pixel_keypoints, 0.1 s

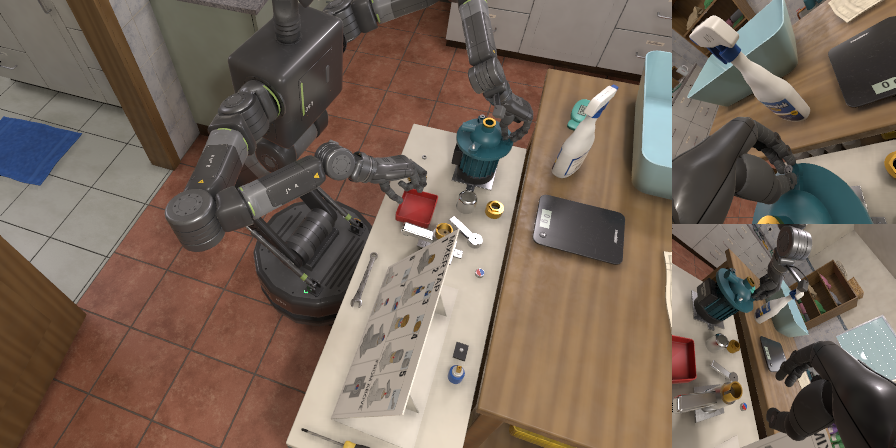R 168 -74 1153, 47 64 61, 82 -58 -2, 35, tips 15 22 124, 23 72 126, 6 72 125, -10 40 66, -21 39 59. L 482 -243 1363, 4 57 82, -100 2 4, 5, tips 15 -36 125, 24 -57 125, 6 -55 125, -10 -42 56, -22 -41 52. Base. Camera 1976, -4 -57 -82

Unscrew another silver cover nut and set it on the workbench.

R550396500560463500581440500t500499500m500500500r499500500l500499500 L685316497670365497676365497t502485495i498507497m499505497r500500500l500500500
